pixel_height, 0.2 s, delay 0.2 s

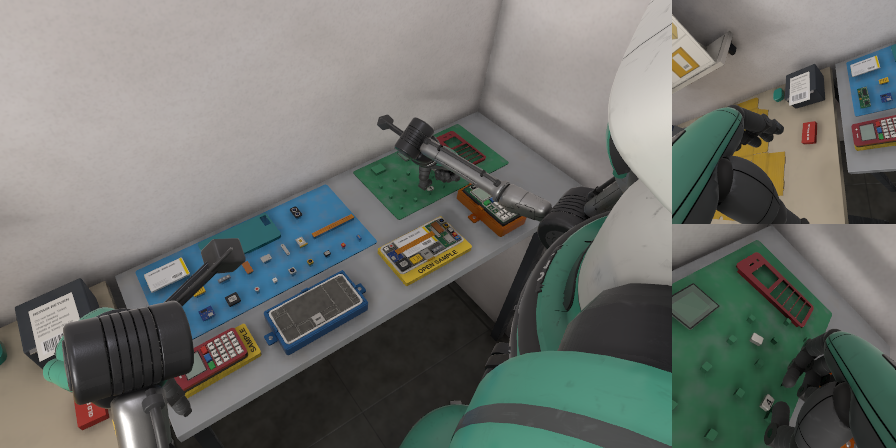R 200 791 807, -1 100 -1, 78 1 63, 7, tips 18 31 106, 18 63 108, 6 44 74, -10 40 66, -22 39 60. L -219 472 211, 0 100 0, 83 0 -56, 96, tips 15 12 123, 21 -106 124, 4 -106 125, -12 -107 122, -28 -104 102. Base. Camera 812, -3 75 66, 100 3 0

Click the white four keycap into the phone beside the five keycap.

R432186018500513499499t500500500i500500500m500500500r500500500l500500500 L140373340 B500500500
